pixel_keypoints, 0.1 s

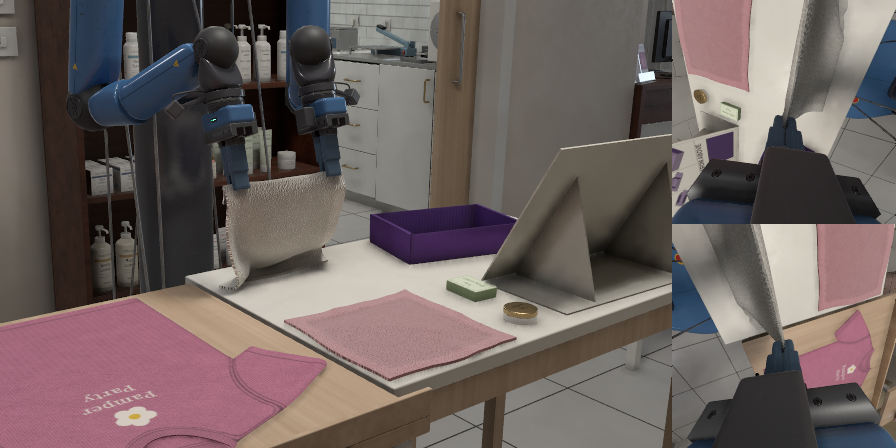R -161 -68 1416, 16 99 2, 58 -8 -81, 4. L -10 -96 1529, 16 99 2, -58 8 81, 6. Base. Camera 1272, 2 -97 -26

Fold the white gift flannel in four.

R397345490405454492410452495 L489334491493434495504432492 B500500500
